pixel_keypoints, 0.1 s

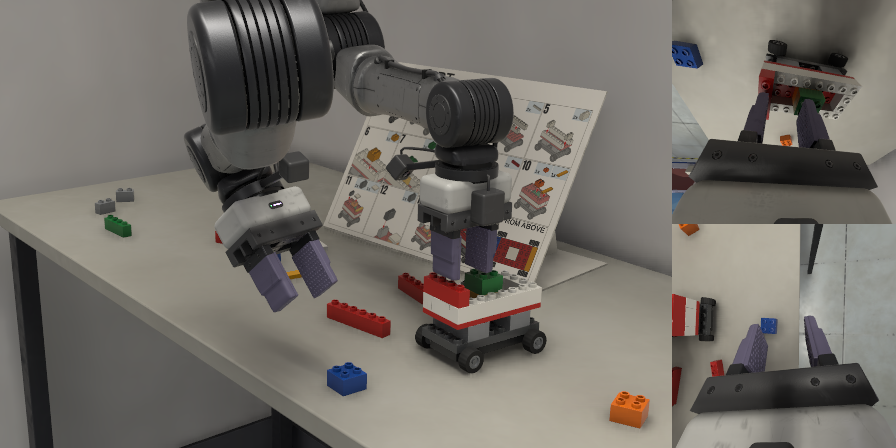R -36 66 1034, 48 85 -22, -70 21 -69, 48. L 145 44 1128, 0 96 30, 84 -16 52, 38. Base. Camera 488, 0 -96 -29

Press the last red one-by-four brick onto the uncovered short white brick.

R413449500 L625386503640531502601545503 B500500500
